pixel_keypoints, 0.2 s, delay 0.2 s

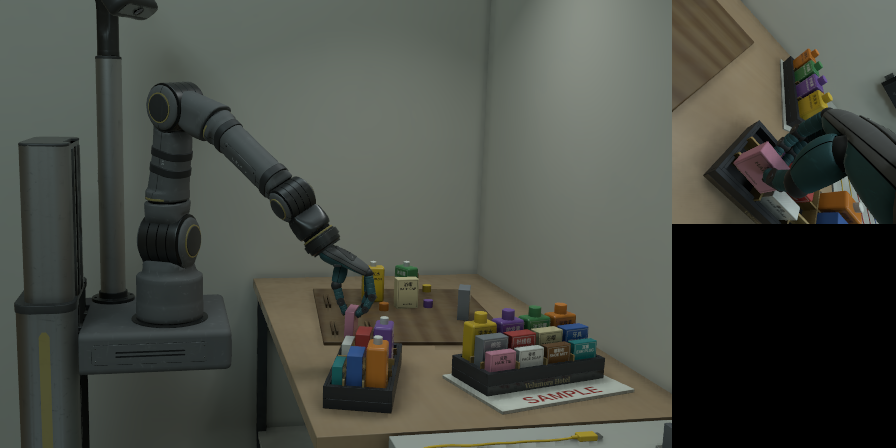R 29 147 1407, -2 100 7, 99 3 -13, 12, tips 13 26 104, 18 51 105, 3 50 106. Base. Camera 470, 2 -99 -16

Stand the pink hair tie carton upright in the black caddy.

R514526499510630497522630499t501508498i500495499m500497499 B500500500
